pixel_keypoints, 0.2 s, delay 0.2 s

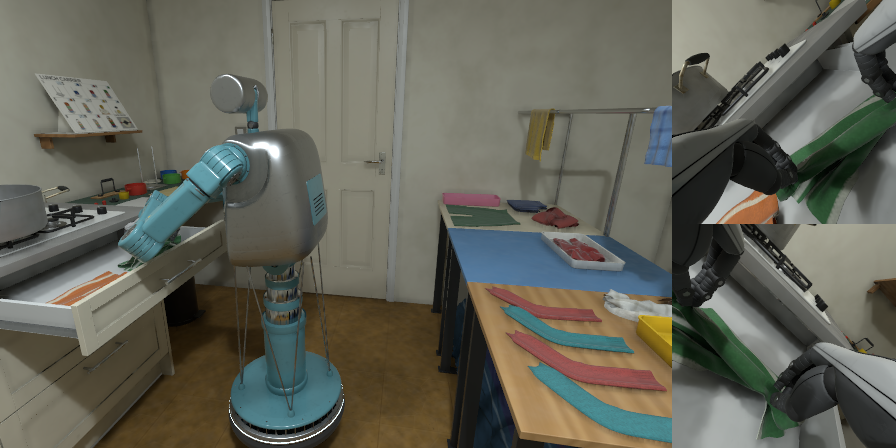R -684 58 1518, -11 95 31, -97 -17 18, 0, tips 17 41 123, 21 57 125, 4 56 124. L -731 91 1353, -10 95 31, 98 15 -14, 0, tips 15 -40 124, 21 -47 124, 4 -49 125. Base. Camera 1322, 0 -96 -29

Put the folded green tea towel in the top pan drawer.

R332473500334515500331514499t500515494i498487495m500495497 L300488499306535498299533499t503480492i499511495m500507496 B500500500
